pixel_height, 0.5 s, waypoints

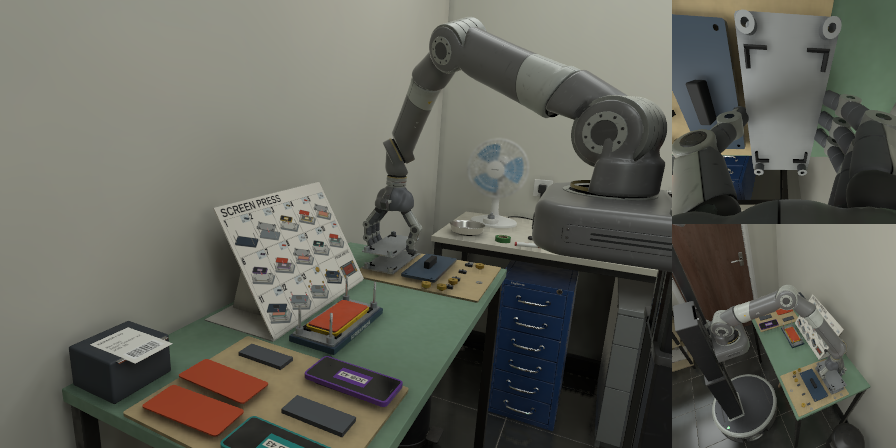R 178 408 1403, -2 100 1, -87 -3 49, 92, tips 0 -59 176, 30 56 178, 0 56 178, -30 56 178. Base. Camera 481, 0 24 97, 100 -2 0

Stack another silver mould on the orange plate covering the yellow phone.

R384233120499501499485t500518499i500489500m500489500r500489500 B500500500
